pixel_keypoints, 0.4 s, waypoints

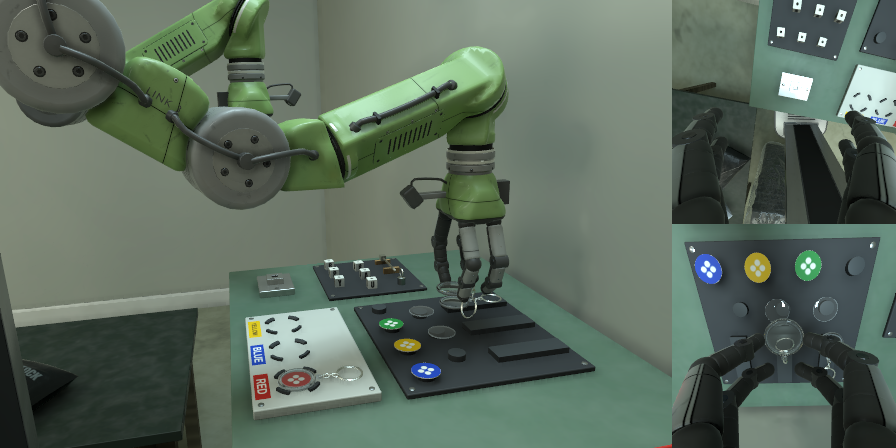R 176 77 689, 4 97 25, -21 -24 95, 39, tips 19 -27 147, 18 28 146, -18 20 144, -18 -19 145. L -141 -87 875, 3 97 25, 37 22 -90, 126, tips 18 74 147, 18 -74 147, -18 -74 147, -18 74 147. Base. Camera 319, -3 -97 -25

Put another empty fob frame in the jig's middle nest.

R507489459514634469507614452t500507499i500491498m500500500r500500500 L412314500 B500500500
